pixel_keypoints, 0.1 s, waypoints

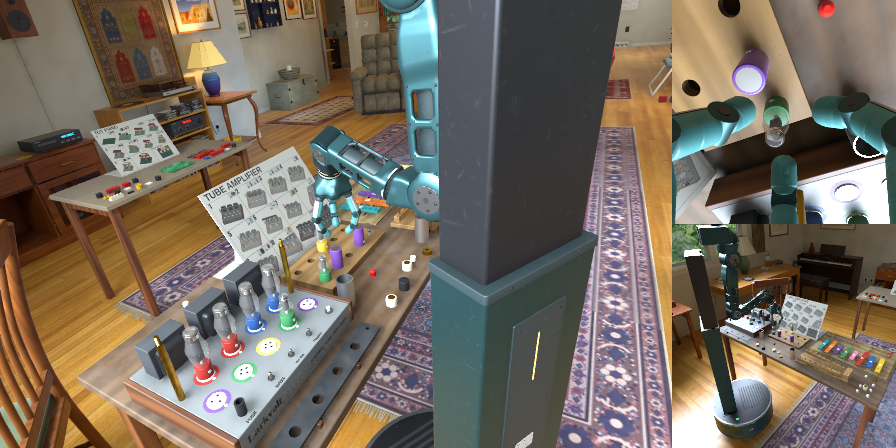R 4 8 1023, 12 89 45, 13 43 -89, 43, tips 0 -29 152, 25 15 153, -26 15 152. Base. Camera 627, -12 -88 -45

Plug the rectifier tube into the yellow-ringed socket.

R485428574490483566491496577t500500500i500500500m500500500 B500500500
